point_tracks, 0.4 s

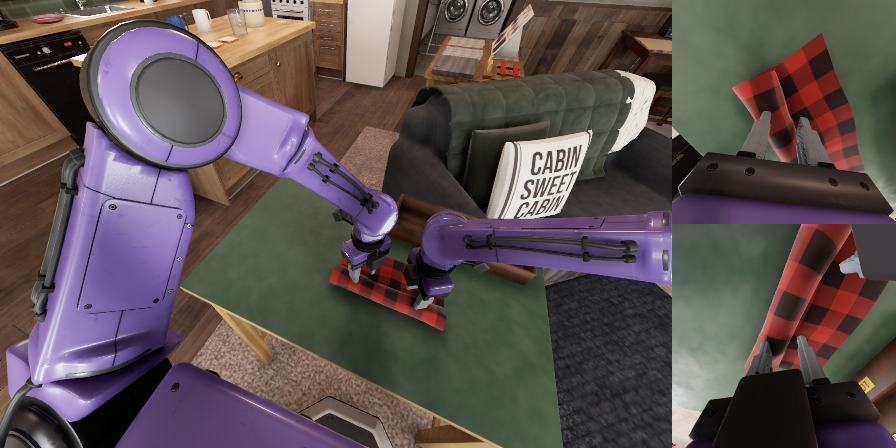R 185 161 575, 0 66 75, -16 -74 66, 38. L 64 116 614, 0 66 75, 87 -37 33, 38. Base. Camera 591, 0 -66 -75
0: (431.1, 264.9, 0.486)
1: (421.0, 305.3, 0.556)
2: (411.5, 282.0, 0.594)
10: (366.1, 240.5, 0.524)
11: (371.1, 265.6, 0.623)
12: (351.3, 275.8, 0.604)
base: (0.000, 0.000, 0.000)

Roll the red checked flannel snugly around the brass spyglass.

0: (426.8, 282.0, 0.463)
1: (416.7, 321.5, 0.534)
2: (407.2, 296.2, 0.572)
10: (358.8, 254.8, 0.501)
11: (365.4, 278.3, 0.600)
12: (344.7, 289.3, 0.582)
